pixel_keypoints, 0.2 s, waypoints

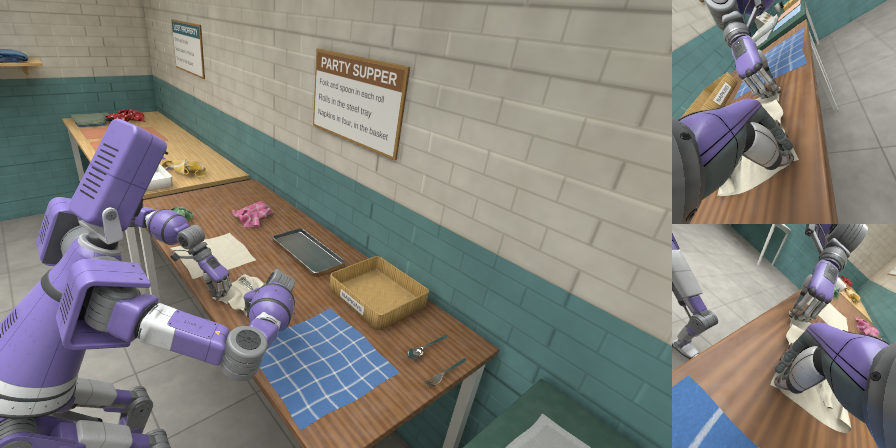R -268 310 1354, -9 87 49, -73 -39 56, 3, tips 14 37 125, 21 55 126, 4 54 126, -13 58 121. L -418 249 1447, -3 89 46, -88 -24 41, 2, tips 15 -36 125, 21 -54 126, 4 -54 125, -12 -54 122. Base. Camera 937, 7 -88 -46

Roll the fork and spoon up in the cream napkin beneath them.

R418596502419640504416637500t501505500i500494500m500494500r500496500 L378562500381604499383605502t500494500i500506499m500505500r500506500 B500500500
